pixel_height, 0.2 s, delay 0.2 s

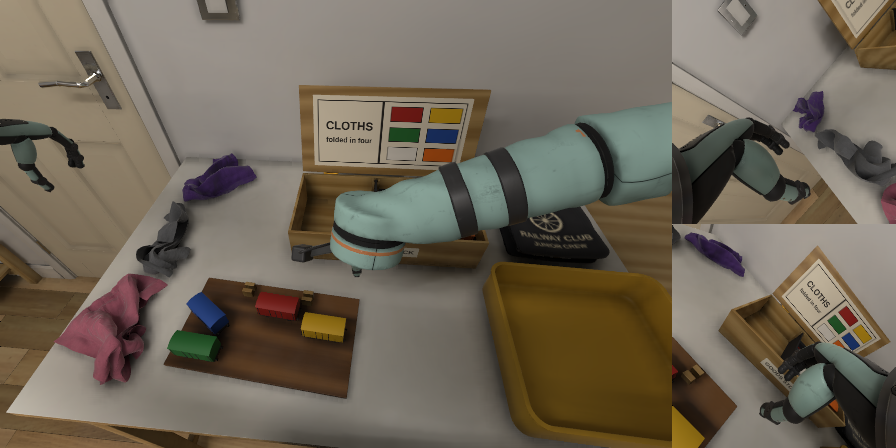R 31 415 313, 1 100 -1, 11 1 99, 42, tips 13 12 105, 18 67 105, 3 67 106. L -465 320 422, 0 100 -1, -16 -1 -99, 50, tips 13 -8 105, 18 -70 106, 4 -70 105. Base. Head 5 38. Camera 563, -1 73 68, 100 1 0

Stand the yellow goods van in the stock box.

R329291133500504501501t500500500i500500500m500500500 L061172243t500499500i500500500m500500500 B500500500
